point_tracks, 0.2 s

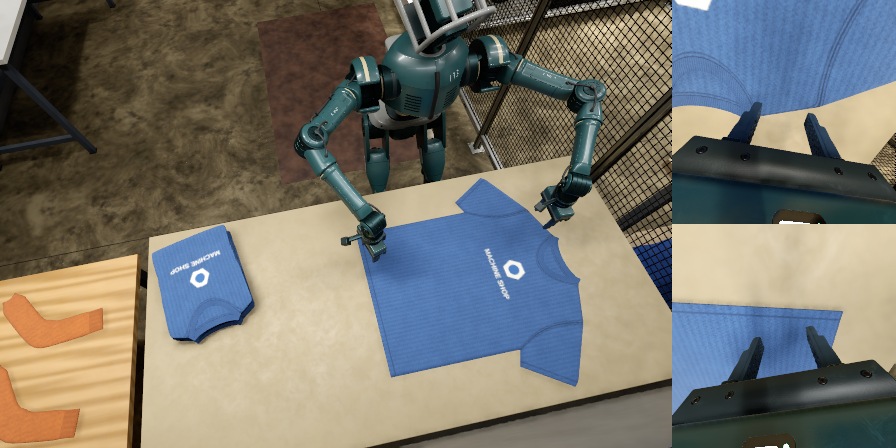R 116 91 1226, 4 44 90, -46 -79 41, 60. L 714 -24 1245, 5 43 90, -15 -89 44, 60. Base. Camera 2015, -5 -44 -90
0: (370.7, 235.4, 1.118)
1: (375.0, 259.6, 1.210)
2: (363.3, 240.2, 1.242)
10: (559.9, 198.9, 1.137)
11: (537.4, 206.0, 1.263)
12: (546.7, 226.5, 1.228)
base: (0.000, 0.000, 0.000)

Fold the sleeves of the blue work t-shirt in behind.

0: (370.3, 236.8, 1.121)
1: (373.0, 261.5, 1.211)
2: (364.5, 240.7, 1.246)
10: (560.2, 200.0, 1.140)
11: (537.4, 207.1, 1.266)
12: (547.2, 227.5, 1.231)
